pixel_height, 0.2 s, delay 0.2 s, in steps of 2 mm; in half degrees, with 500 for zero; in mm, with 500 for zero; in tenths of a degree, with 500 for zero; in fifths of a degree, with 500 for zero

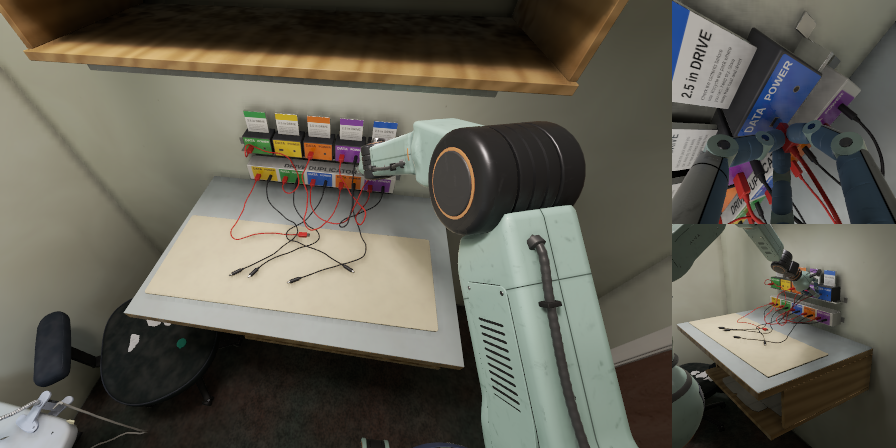R 114 527 689, 8 62 78, -6 79 -61, 7, tips 0 -8 144, 13 4 145, -13 4 145. Base. Head 8 50. Camera 1555, 0 76 64, 100 0 0

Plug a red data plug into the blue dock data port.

R373160514500500500502t500514491i472488480m527487480 B500500500
